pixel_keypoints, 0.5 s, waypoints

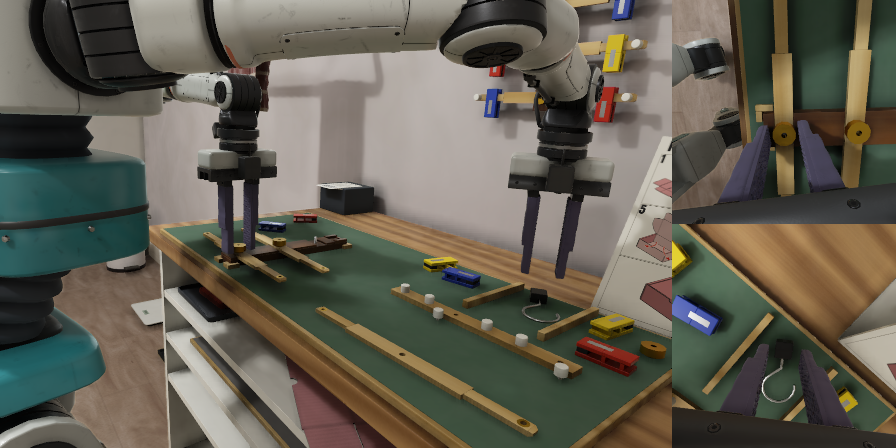R 312 64 701, -3 96 28, 94 12 -33, 36. L -173 35 827, -5 97 24, 73 -13 67, 33. Base. Camera 279, 4 -97 -23

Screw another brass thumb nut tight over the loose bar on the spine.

R717446502684557500725566501 L402428501401522509404535492 B499500500
